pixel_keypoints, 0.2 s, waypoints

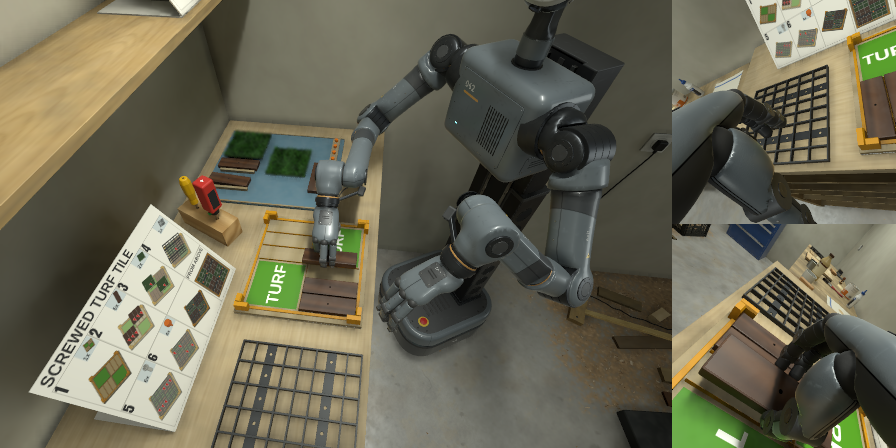R -16 85 940, -2 76 65, -12 64 -76, 43, tips 17 17 123, 26 77 124, 6 77 124, -13 42 57. L 150 157 690, 0 64 77, 93 -29 24, 96, tips 17 13 122, 29 -106 123, 6 -107 125, -18 -107 121. Base. Camera 1726, 0 -63 -77

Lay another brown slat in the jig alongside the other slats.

R497508507497548499495565511t501512498i499492499m500494498r500499500 L583567500 B500500500
